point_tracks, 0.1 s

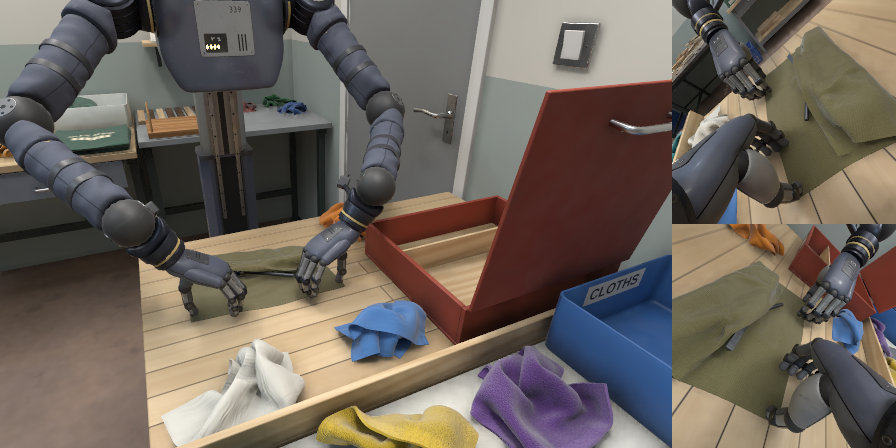R -228 152 763, -3 89 46, 95 -12 29, 52, tips 15 13 124, 21 80 125, 4 80 125, -12 81 121, -27 83 109. L -25 116 833, 0 88 47, 91 -20 37, 52, tips 15 -13 125, 21 -80 126, 4 -80 126, -13 -81 121, -28 -83 109. Base. Camera 1304, 1 -89 -46
0: (204.4, 249.6, 0.708)
1: (191.8, 308.7, 0.752)
2: (232.1, 301.7, 0.773)
3: (0.015, 0.013, 0.124)
4: (0.021, 0.080, 0.125)
5: (0.004, 0.080, 0.125)
6: (-0.012, 0.081, 0.121)
7: (-0.027, 0.083, 0.109)
10: (321.2, 228.4, 0.777)
11: (338.5, 276.0, 0.847)
12: (305.8, 284.9, 0.820)
13: (0.015, -0.013, 0.125)
14: (0.021, -0.080, 0.126)
15: (0.004, -0.080, 0.126)
16: (-0.013, -0.081, 0.121)
17: (-0.028, -0.083, 0.109)
base: (0.000, 0.000, 0.000)

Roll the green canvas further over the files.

0: (204.6, 251.5, 0.710)
1: (191.9, 310.4, 0.754)
2: (232.1, 303.4, 0.775)
5: (0.004, 0.081, 0.125)
6: (-0.013, 0.081, 0.121)
10: (321.2, 229.4, 0.778)
11: (338.5, 276.8, 0.847)
12: (305.8, 285.8, 0.821)
16: (-0.013, -0.080, 0.122)
17: (-0.028, -0.082, 0.109)
